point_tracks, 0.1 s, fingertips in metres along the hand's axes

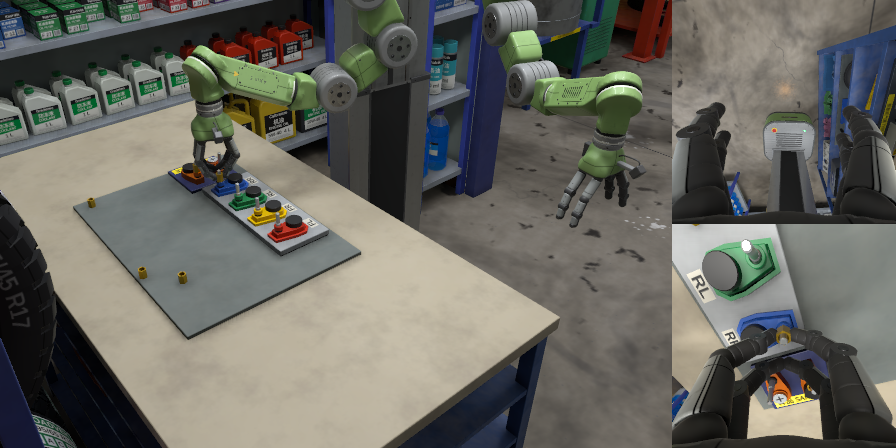R -280 -126 1551, 1 83 55, -93 21 -29, 10, tips 19 -13 146, 18 13 146, -18 6 143, -18 -6 143. L 544 -35 1390, 1 83 56, -86 30 -42, 126, tips 18 74 147, 18 -74 147, -18 -74 147, -18 74 147. Base. Camera 826, -1 -83 -55
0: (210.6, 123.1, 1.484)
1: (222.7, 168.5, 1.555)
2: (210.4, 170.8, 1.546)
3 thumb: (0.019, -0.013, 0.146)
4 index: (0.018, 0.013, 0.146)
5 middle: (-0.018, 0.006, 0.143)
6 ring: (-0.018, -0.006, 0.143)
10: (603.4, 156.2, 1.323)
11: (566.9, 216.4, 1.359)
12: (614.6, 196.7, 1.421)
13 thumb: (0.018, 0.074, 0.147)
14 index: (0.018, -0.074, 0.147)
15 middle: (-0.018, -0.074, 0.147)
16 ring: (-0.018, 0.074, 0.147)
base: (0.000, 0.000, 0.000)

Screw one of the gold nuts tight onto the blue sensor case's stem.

0: (214.9, 123.1, 1.486)
1: (224.7, 169.8, 1.551)
2: (216.6, 169.3, 1.553)
3 thumb: (0.019, 0.001, 0.140)
4 index: (0.018, -0.007, 0.137)
5 middle: (-0.018, -0.005, 0.138)
6 ring: (-0.018, 0.005, 0.138)
10: (603.3, 156.2, 1.323)
11: (566.8, 216.5, 1.359)
12: (614.6, 196.8, 1.421)
